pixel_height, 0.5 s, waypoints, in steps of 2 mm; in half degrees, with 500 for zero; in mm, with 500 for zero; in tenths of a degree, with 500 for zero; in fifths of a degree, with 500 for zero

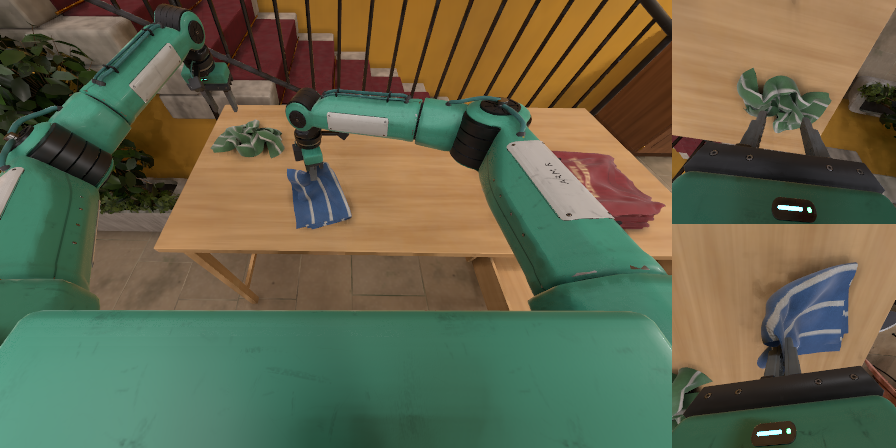R -70 501 495, 0 100 0, 27 0 -96, 4. L -343 392 677, 0 98 21, -100 0 0, 50. Base. Head 0 57. Camera 1415, 0 84 54, 100 0 0

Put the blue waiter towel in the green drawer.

R317158504499513500499 L224106512 B500500500 E500500
